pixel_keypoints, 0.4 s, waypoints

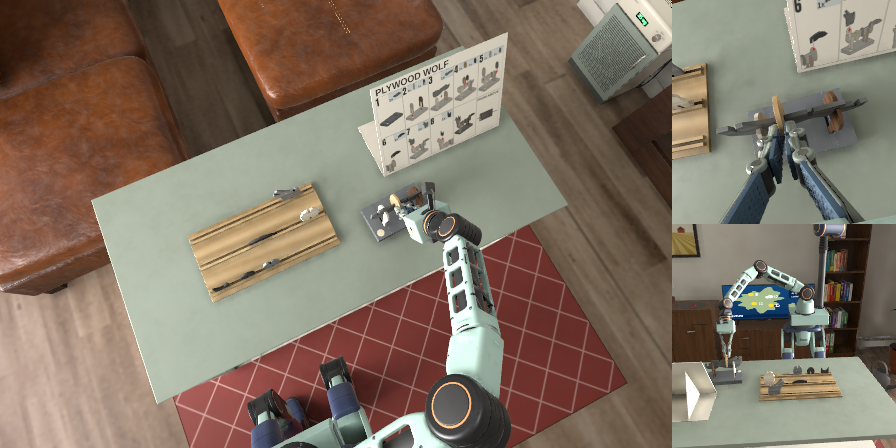R 181 -38 1057, -24 -21 95, 88 -46 13, 5. Base. Camera 1153, 0 -26 -96

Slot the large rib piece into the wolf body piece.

R584493510562481510567477509 B500500500
